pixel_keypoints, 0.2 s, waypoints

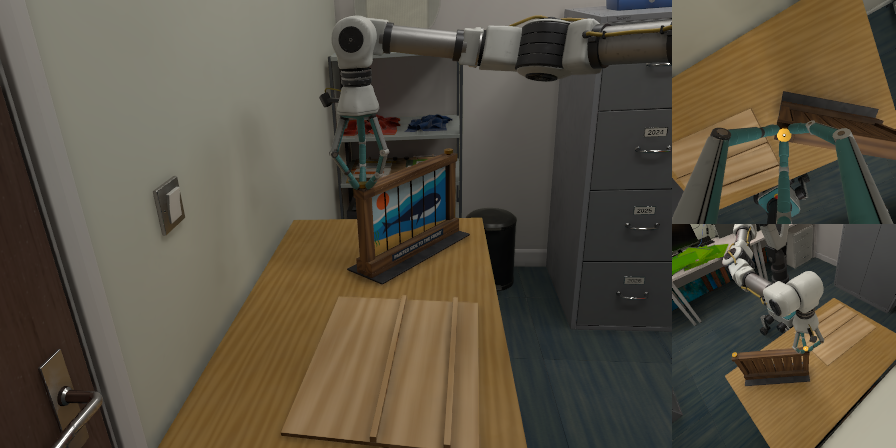R 56 -86 1166, 7 92 38, 91 -21 34, 16, tips 0 -14 198, 13 6 199, -12 7 199. Base. Camera 595, -8 -92 -38

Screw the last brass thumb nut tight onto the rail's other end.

R522352499521437507531436493t500511496i483493494m515491494
